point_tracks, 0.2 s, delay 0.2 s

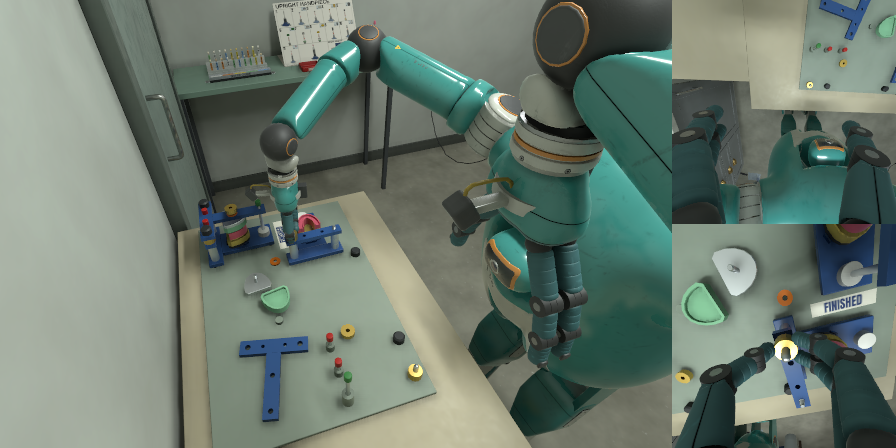R -105 20 892, 2 75 66, -11 -66 75, 18, tips 0 -18 145, 12 17 147, -12 18 147. L 162 59 383, 2 75 66, -30 -63 72, 126, tips 0 75 145, 12 -74 147, -12 -74 147. Base. Camera 707, -2 -75 -66
0: (284.1, 189.7, 0.813)
1: (290.0, 237.1, 0.878)
2: (289.5, 226.1, 0.906)
3: (0.000, -0.018, 0.145)
4: (0.012, 0.017, 0.147)
5: (-0.012, 0.018, 0.147)
10: (537.6, 184.1, 0.304)
11: (459.2, 234.9, 0.436)
12: (549.9, 345.5, 0.330)
13: (0.000, 0.075, 0.145)
14: (0.012, -0.074, 0.147)
15: (-0.012, -0.074, 0.147)
base: (0.000, 0.000, 0.000)

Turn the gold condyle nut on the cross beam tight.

0: (283.7, 190.2, 0.813)
1: (287.5, 235.3, 0.884)
2: (291.5, 228.7, 0.900)
3: (0.000, -0.006, 0.140)
4: (0.012, 0.007, 0.144)
5: (-0.012, 0.008, 0.143)
10: (538.0, 184.0, 0.303)
11: (459.4, 234.8, 0.435)
12: (550.2, 345.6, 0.330)
